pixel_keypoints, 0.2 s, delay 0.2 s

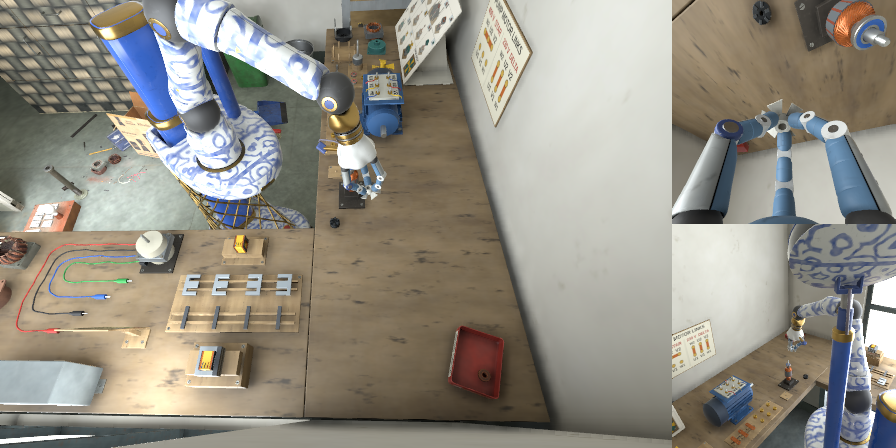R 79 -95 785, 32 61 73, 80 -59 14, 14, tips 0 -16 147, 12 7 147, -13 8 147. Base. Camera 812, -5 -51 -86

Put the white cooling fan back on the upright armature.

R513341512515401526521396525t500511495i491494495m511491493 B500500500
